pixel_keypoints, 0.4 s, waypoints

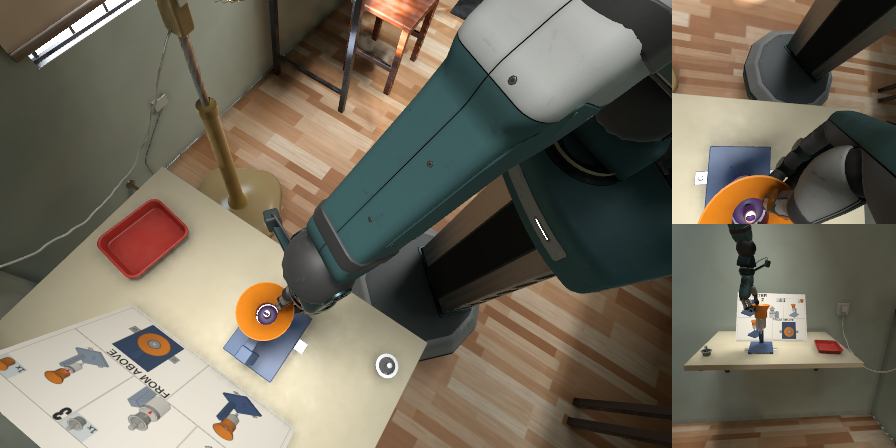R -77 126 559, -66 45 60, 69 5 72, 5, tips 14 38 124, 20 58 125, 4 58 125. Base. Camera 787, 11 -39 -92

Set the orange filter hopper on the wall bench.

R500578499443618494459616505t501495500i501503500m500503500 B500500500
